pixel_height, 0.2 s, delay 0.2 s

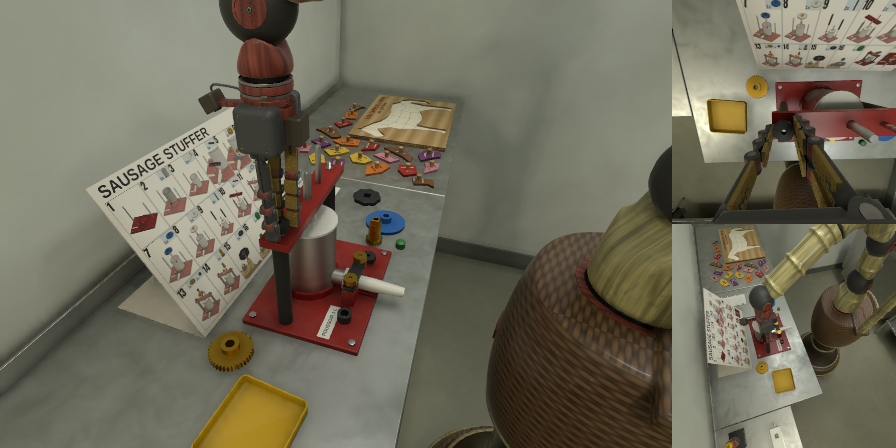R -77 331 473, 1 100 0, 30 -1 95, 31. Camera 560, 1 58 81, 100 -2 0

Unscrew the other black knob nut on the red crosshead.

R278219229500501500512
